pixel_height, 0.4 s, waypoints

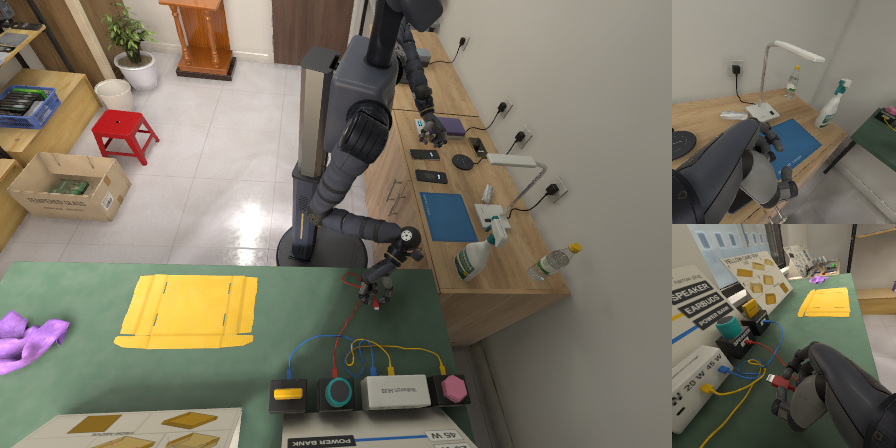R 223 839 316, 8 68 -73, -99 -1 -11, 4, tips 19 33 107, 18 59 108, 6 45 62, -10 44 55, -22 43 50. L 481 757 958, -26 64 -72, -94 0 34, 13, tips 18 -27 106, 17 -67 108, 6 -44 74, -10 -40 66, -21 -39 60. Base. Camera 917, 10 81 58, 99 -13 0

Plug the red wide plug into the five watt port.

R397322064510504501496t500510495i502490494m500499501r500501500l500500500 L428146160500499500499t500501500i500500500m500500500r500500499l500500499 B501500500
